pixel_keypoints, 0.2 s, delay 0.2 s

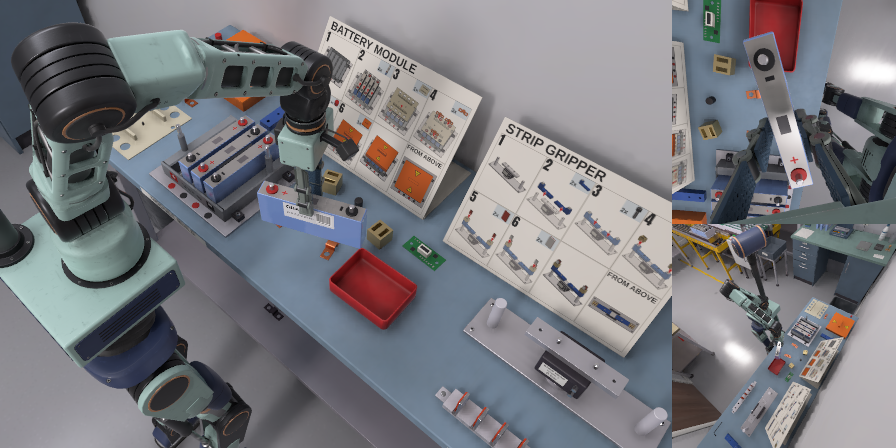R -46 -49 1071, 1 61 79, -34 74 -57, 33. Base. Camera 1914, 0 -60 -80

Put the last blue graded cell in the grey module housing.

R444332550451391543449415550 B500500500
